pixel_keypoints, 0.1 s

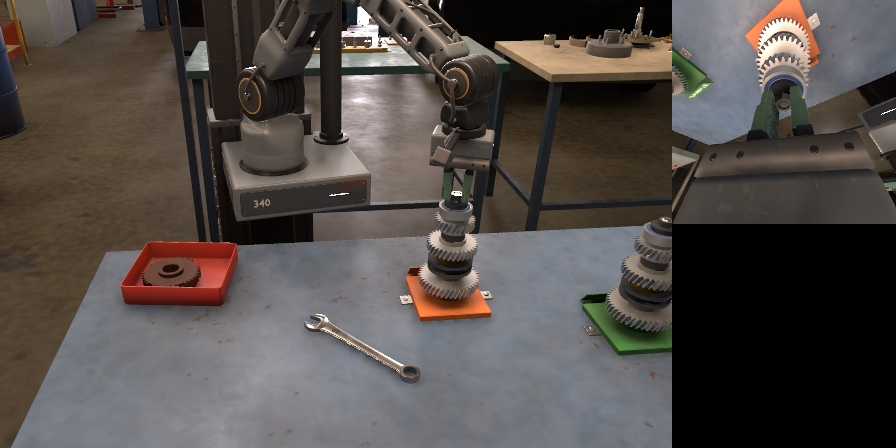R 205 -56 990, 0 88 47, -96 -14 26, 18. Base. Camera 636, 0 -88 -47

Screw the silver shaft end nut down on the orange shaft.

R627347500627453496612445504
